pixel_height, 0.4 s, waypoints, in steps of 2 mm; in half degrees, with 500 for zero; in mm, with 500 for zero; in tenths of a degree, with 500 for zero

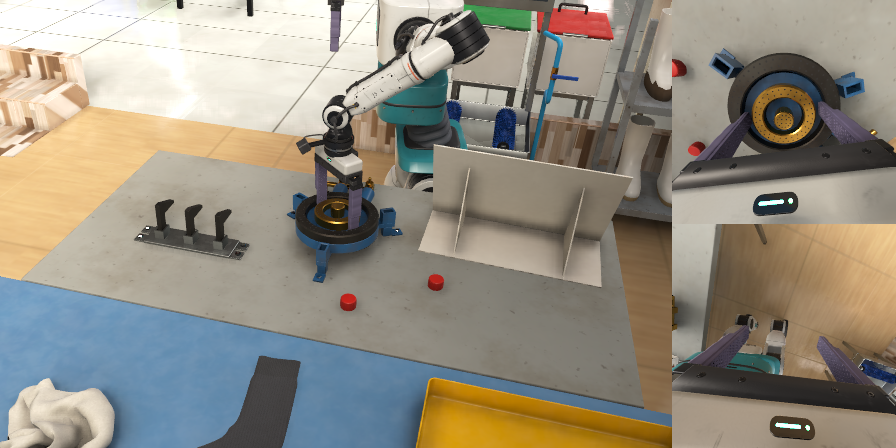R 18 631 1949, 0 100 0, 4 0 100, 128. L 29 841 1313, 2 100 1, -55 0 84, 125. Base. Camera 1722, 2 55 83, 100 -3 0

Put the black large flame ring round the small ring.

R334039546 L336212440500500500494 B500500500
